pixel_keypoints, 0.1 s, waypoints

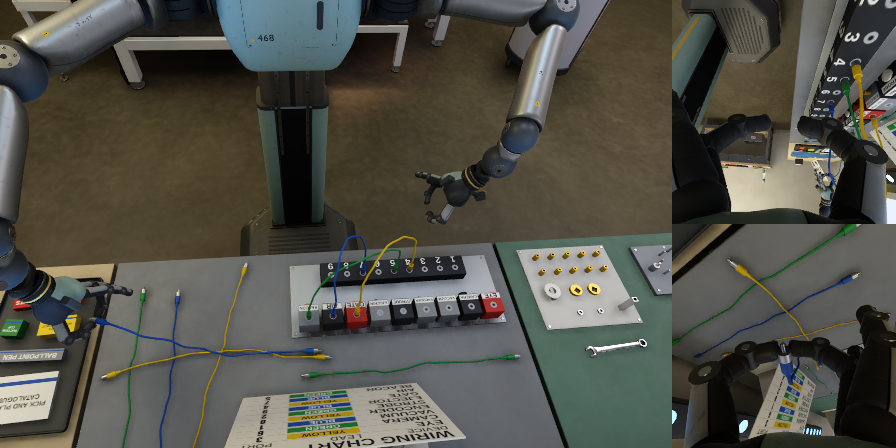R -501 207 863, 25 57 78, 32 -81 49, 6, tips 0 -13 127, 23 78 145, 0 11 129, -23 78 145. L 243 -40 1106, -57 45 69, 1 84 -54, 24, tips 0 22 129, 23 -102 130, 0 -20 130, -23 -103 129. Base. Camera 1049, 5 -56 -83

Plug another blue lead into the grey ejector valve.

R215581492260625495268614488t500514491i500500500m500476483r500500500 L623444500589485502588468498t500501499i500500500m500500500r500500500 B500500500
